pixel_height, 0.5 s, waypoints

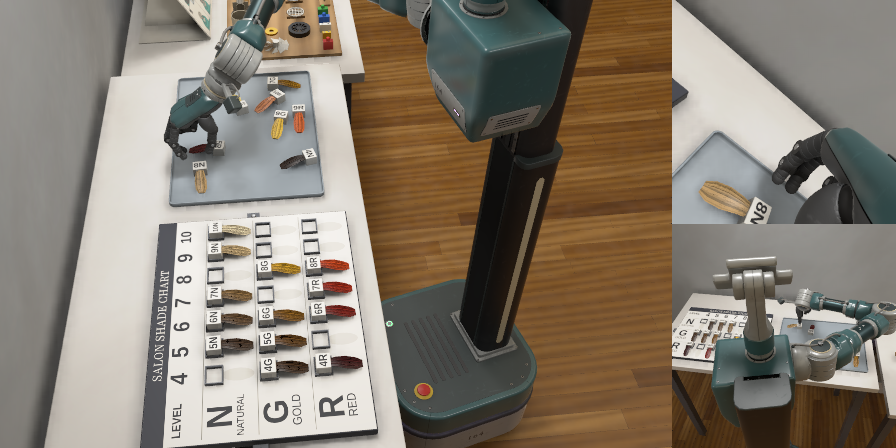R -286 1004 1152, 0 100 0, -99 0 -16, 35, tips 15 22 124, 24 71 125, 6 71 125, -10 40 66, -21 39 60. Base. Camera 1070, 0 73 69, 100 0 0

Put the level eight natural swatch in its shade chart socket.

R198163028500499500492t500505500i500496500m500496500l500500500 B500500500
